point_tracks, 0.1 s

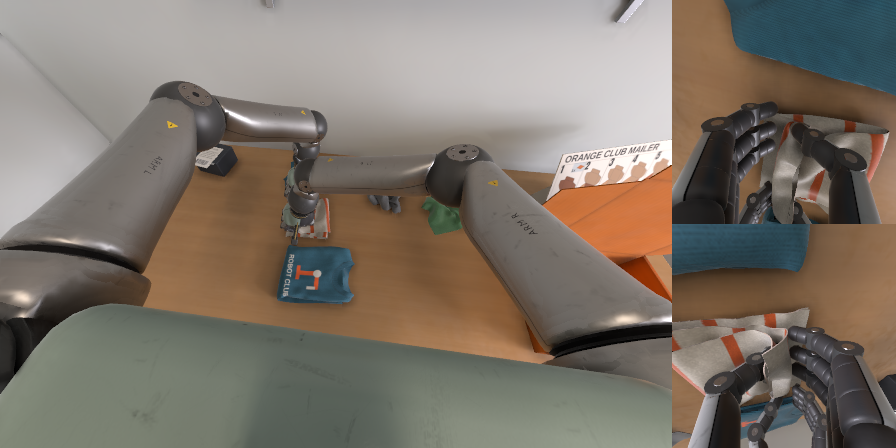R -135 -2 765, -24 26 93, -97 -11 -22, 10, tips 0 -15 145, 23 13 146, 0 13 147, -23 13 146. L -136 -100 826, -23 50 84, 97 11 20, 15, tips 0 17 145, 23 -15 147, 0 -16 147, -23 -16 147. Base. Head 7 57. Camera 1502, 0 -54 -84
0: (298.5, 211.4, 0.653)
1: (299.8, 222.8, 0.768)
2: (291.0, 221.9, 0.762)
3: (0.000, -0.015, 0.145)
4: (0.023, 0.013, 0.146)
5: (0.000, 0.013, 0.147)
6: (-0.023, 0.013, 0.146)
10: (301.4, 173.6, 0.726)
11: (302.9, 196.6, 0.829)
12: (293.3, 195.3, 0.822)
13: (0.000, 0.017, 0.145)
14: (0.023, -0.015, 0.147)
15: (0.000, -0.016, 0.147)
16: (-0.023, -0.016, 0.147)
base: (0.000, 0.000, 0.000)
head: (0.129, 0.999)

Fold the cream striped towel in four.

0: (296.5, 211.4, 0.653)
1: (298.3, 222.9, 0.769)
2: (288.0, 221.7, 0.761)
3: (0.000, -0.019, 0.145)
4: (0.023, 0.017, 0.146)
5: (0.000, 0.017, 0.147)
6: (-0.023, 0.017, 0.146)
10: (300.0, 173.9, 0.727)
11: (301.3, 196.6, 0.831)
12: (290.3, 195.1, 0.822)
13: (0.000, 0.021, 0.145)
14: (0.023, -0.019, 0.147)
15: (0.000, -0.020, 0.147)
16: (-0.023, -0.020, 0.147)
head: (0.130, 0.998)
